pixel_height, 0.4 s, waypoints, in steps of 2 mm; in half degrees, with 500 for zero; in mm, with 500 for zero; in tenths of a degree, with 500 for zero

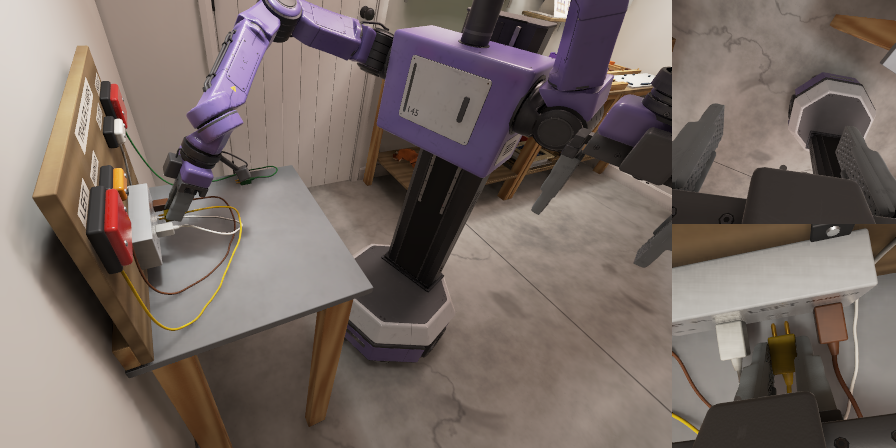R -280 443 502, -45 87 -22, -44 0 90, 21. L 302 204 261, 0 100 0, -71 0 70, 94. Base. Camera 1289, 7 66 74, 99 -10 0

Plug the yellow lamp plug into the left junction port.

R172210423500500500479 L592223542 B500500500
